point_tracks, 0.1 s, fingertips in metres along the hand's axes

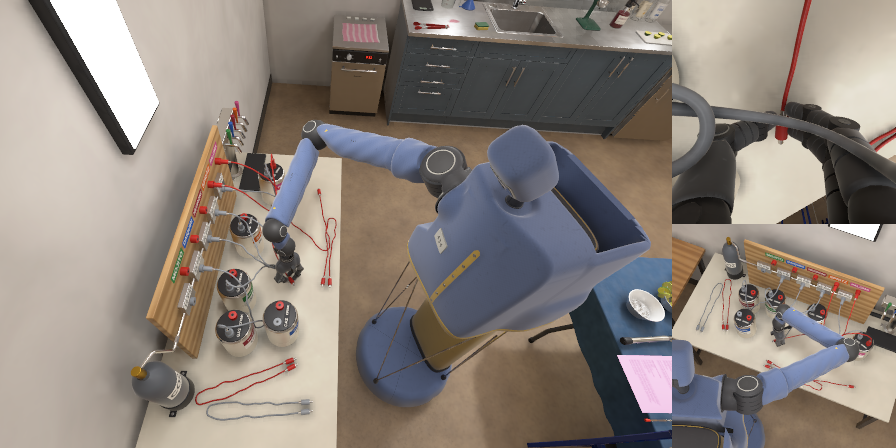R -209 237 1541, -6 57 82, 77 -49 40, 9, tips 0 -19 176, 15 10 178, -15 15 178. Base. Camera 1460, 6 -57 -82
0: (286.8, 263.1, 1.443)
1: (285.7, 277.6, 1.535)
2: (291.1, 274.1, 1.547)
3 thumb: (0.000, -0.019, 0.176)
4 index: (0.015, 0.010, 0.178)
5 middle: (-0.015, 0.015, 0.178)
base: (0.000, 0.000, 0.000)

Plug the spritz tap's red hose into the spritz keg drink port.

0: (287.0, 264.7, 1.455)
1: (286.6, 278.5, 1.549)
2: (290.3, 276.1, 1.557)
3 thumb: (0.000, 0.006, 0.164)
4 index: (0.015, -0.009, 0.168)
5 middle: (-0.015, -0.004, 0.169)
